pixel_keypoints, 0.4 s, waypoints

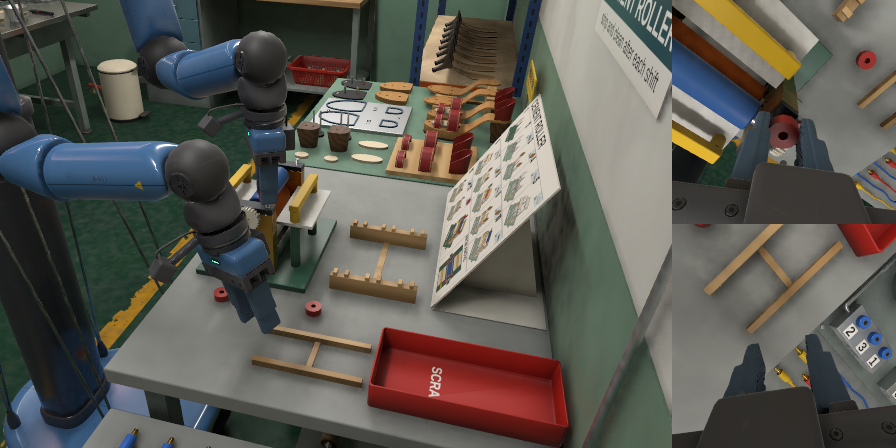R -108 127 751, 26 85 46, 69 17 -70, 39. L -116 -54 914, -3 84 54, 28 52 -80, 26. Base. Camera 1467, 3 -84 -54

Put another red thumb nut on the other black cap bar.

R392527499 L428357505428463510434450499 B500500500
